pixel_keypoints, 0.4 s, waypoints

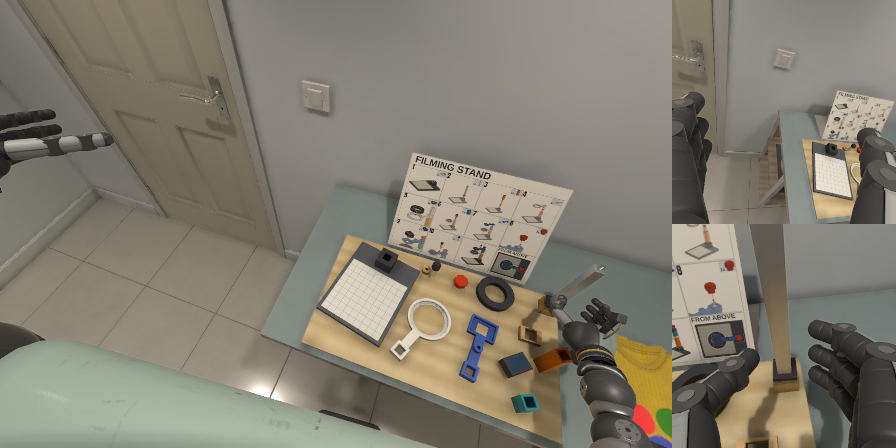R 575 195 759, 38 -47 80, 92 32 -24, 42, tips 0 -31 145, 23 29 147, 0 29 147, -23 29 147. L -386 -130 466, 51 -41 76, 86 23 -46, 126, tips 0 76 145, 23 -74 147, 0 -74 147, -23 -74 147. Base. Camera 1632, 0 -60 -80

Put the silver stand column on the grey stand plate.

R746651548724594539746605544t500508499i500494499m500494499r500494499 L133395502264374502216359502 B500500500
